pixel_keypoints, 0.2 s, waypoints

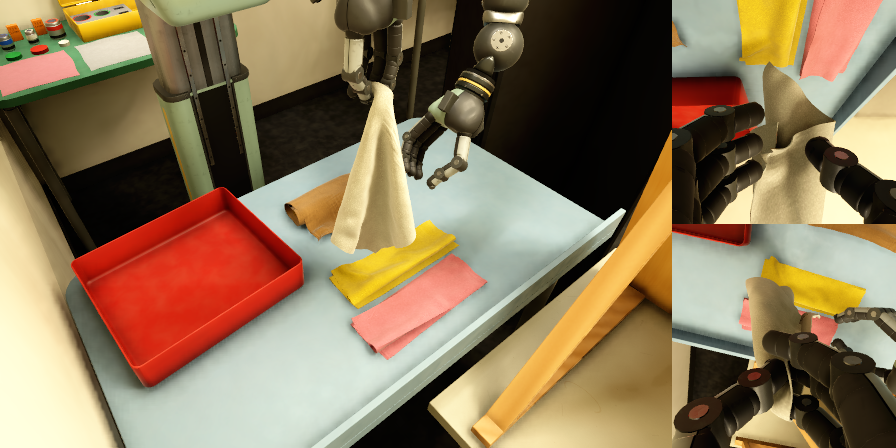R 44 -185 633, 6 74 67, 55 -58 60, 0, tips 0 -6 145, 23 -4 145, 0 9 149, -23 -4 145. L 151 -88 793, -48 86 20, 61 49 -62, 29, tips 0 24 145, 23 -22 147, 0 -22 147, -23 -22 147. Base. Camera 714, -2 -71 -70

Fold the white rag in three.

R530157500t500510495i500500500m500488495r500499500 L623329500596430502577415498t500500500i500500500m500500500r500500500 B500500500
